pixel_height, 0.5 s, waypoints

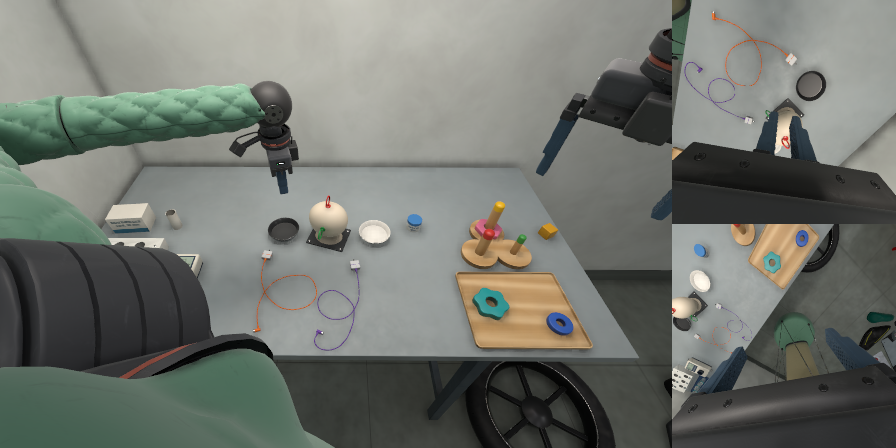R 307 239 291, 0 100 0, 76 0 -65, 110. L -132 510 614, 0 100 1, -27 -1 96, 18. Camera 777, 0 73 69, 100 0 0

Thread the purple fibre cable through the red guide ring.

R600183537500500500500 L303262145500566501500
